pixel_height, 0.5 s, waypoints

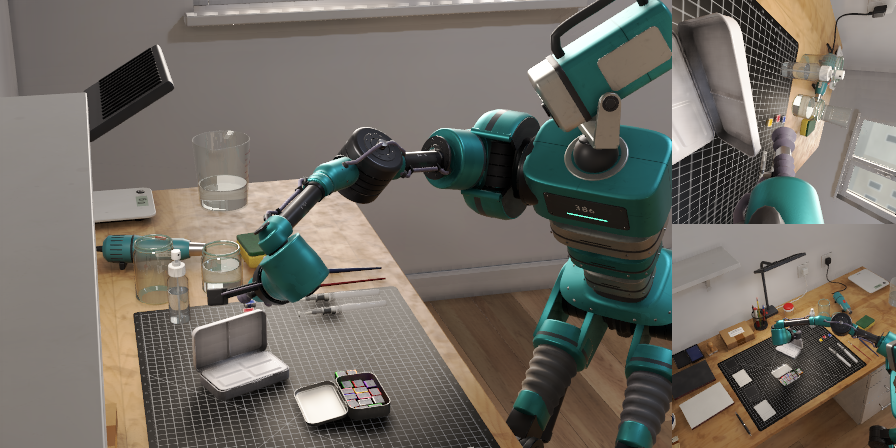R -140 714 1464, -47 54 70, -47 -82 32, 40. Camera 823, 0 38 93, 100 0 0

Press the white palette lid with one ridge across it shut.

R234304086463500475500
